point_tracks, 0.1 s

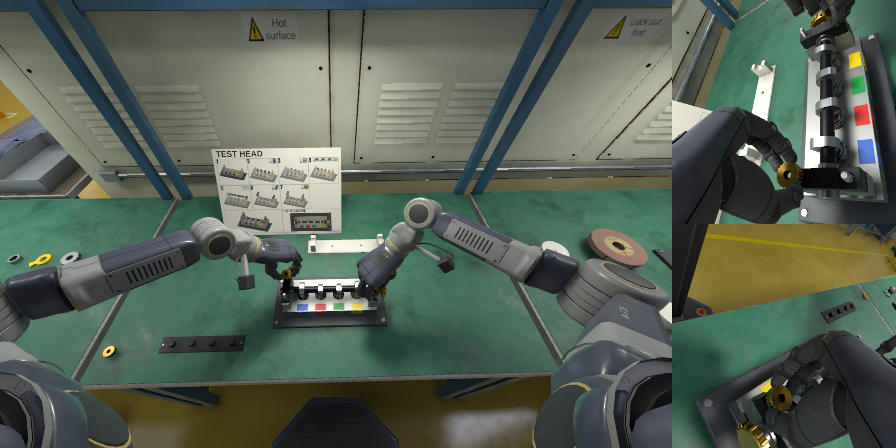R 99 170 631, 1 65 76, -84 41 -35, 18, tips 15 31 124, 24 63 125, 6 64 124, -10 40 60, -21 39 55. L -134 133 663, -1 66 75, -87 36 -33, 19, tips 16 -30 124, 24 -64 125, 6 -64 124, -11 -43 56, -22 -42 51. Base. Camera 711, 0 -66 -75
0: (380.1, 265.1, 0.540)
1: (379.7, 286.1, 0.638)
2: (368.0, 293.6, 0.624)
3: (0.015, 0.031, 0.124)
4: (0.024, 0.063, 0.125)
5: (0.006, 0.064, 0.124)
6: (-0.010, 0.040, 0.060)
7: (-0.021, 0.039, 0.055)
10: (277.4, 246.0, 0.573)
11: (278.0, 275.6, 0.657)
12: (291.6, 269.5, 0.670)
13: (0.016, -0.030, 0.124)
14: (0.024, -0.064, 0.125)
15: (0.006, -0.064, 0.124)
16: (-0.011, -0.043, 0.056)
17: (-0.022, -0.042, 0.051)
base: (0.000, 0.000, 0.000)

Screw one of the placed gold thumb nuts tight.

0: (380.1, 264.8, 0.540)
1: (378.2, 288.8, 0.632)
2: (369.4, 290.5, 0.629)
3: (0.018, 0.051, 0.117)
4: (0.022, 0.053, 0.122)
5: (0.006, 0.055, 0.121)
6: (-0.010, 0.041, 0.058)
7: (-0.021, 0.040, 0.053)
10: (277.4, 246.0, 0.574)
11: (280.6, 272.9, 0.663)
12: (289.6, 271.5, 0.666)
13: (0.016, -0.050, 0.117)
14: (0.022, -0.054, 0.122)
15: (0.006, -0.057, 0.122)
16: (-0.010, -0.043, 0.056)
